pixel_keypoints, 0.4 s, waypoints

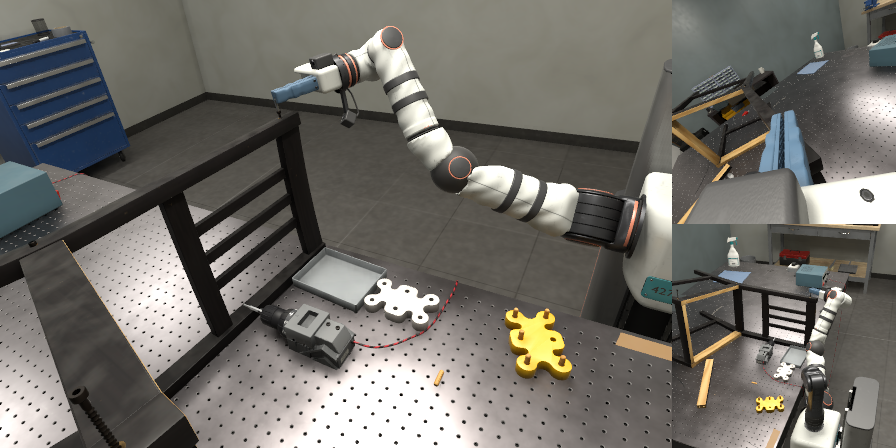R -103 -237 820, -86 42 -29, -44 -34 83, 3. Camera 627, -10 -82 -56

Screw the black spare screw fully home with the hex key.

R505282442443312499444309494
